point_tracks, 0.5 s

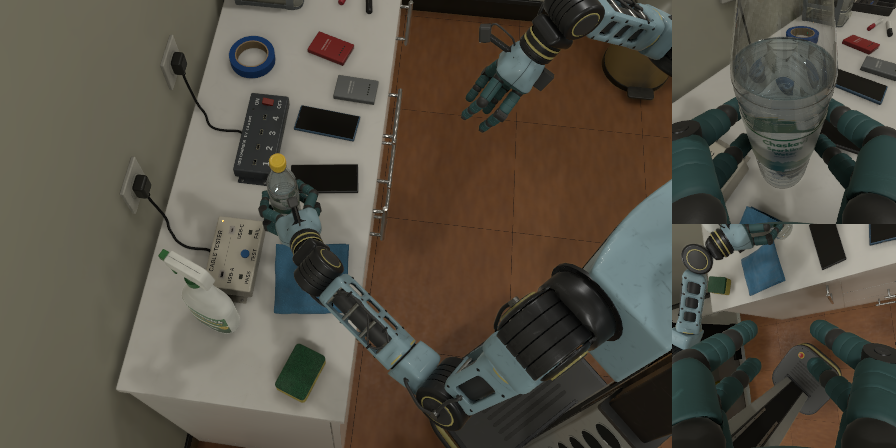R 243 -194 1145, -50 56 66, 26 -63 73, 42, tips 19 -29 131, 19 29 131, -19 29 131, -19 -29 131. L -102 -53 1343, -32 -62 72, 93 -33 13, 50, tips 19 33 131, 19 -34 131, -19 -35 131, -19 33 131. Camera 1314, -2 -43 -90
0: (526.4, 57.3, 1.067)
1: (476.1, 117.9, 1.123)
2: (479.9, 99.7, 1.168)
3: (0.019, -0.029, 0.131)
4: (0.019, 0.029, 0.131)
5: (-0.019, 0.029, 0.131)
6: (-0.019, -0.029, 0.131)
10: (301.3, 234.4, 1.257)
11: (300.6, 190.7, 1.348)
12: (267.3, 202.2, 1.338)
13: (0.019, 0.033, 0.131)
14: (0.019, -0.034, 0.131)
15: (-0.019, -0.035, 0.131)
16: (-0.019, 0.033, 0.131)

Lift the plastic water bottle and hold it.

0: (513.3, 61.3, 1.065)
1: (466.0, 121.4, 1.130)
2: (474.6, 103.4, 1.172)
10: (322.6, 233.3, 1.256)
11: (321.0, 190.5, 1.346)
12: (294.2, 198.0, 1.340)
13: (0.019, 0.026, 0.130)
14: (0.019, -0.021, 0.129)
15: (-0.019, -0.022, 0.129)
16: (-0.019, 0.020, 0.129)
